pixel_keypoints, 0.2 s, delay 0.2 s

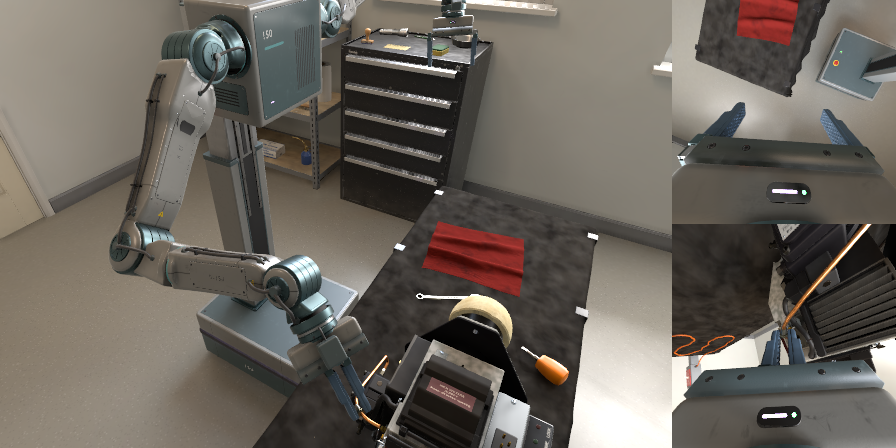R 32 271 605, 47 88 -7, 86 -44 25, 10. L 343 -482 1217, 5 94 35, -96 -5 26, 110. Camera 776, 0 -80 -60

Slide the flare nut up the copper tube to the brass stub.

R471697471525794473533777479 L615192500591260500636256500
